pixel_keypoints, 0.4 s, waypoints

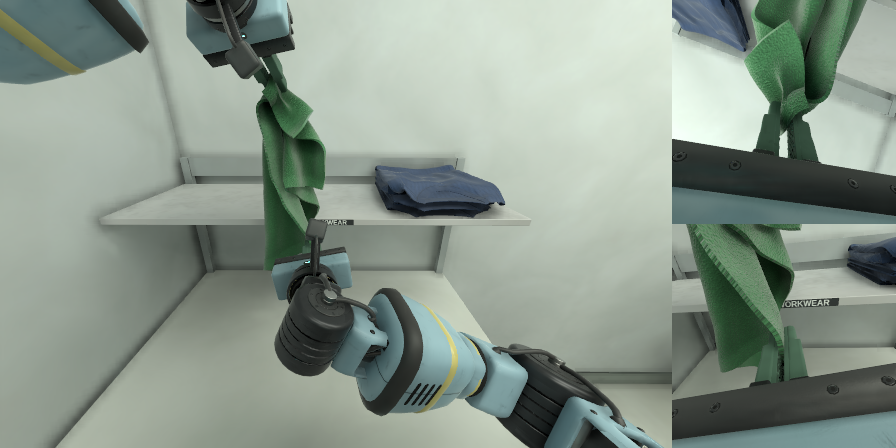R -45 41 459, -10 -35 93, 98 -17 4, 3. L -95 -221 379, 15 12 98, -98 12 14, 9. Base. Head 0 23. Camera 1447, 0 -92 -39

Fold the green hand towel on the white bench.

R500573420488533450497529449 L378200567425308540438298539 B500500500
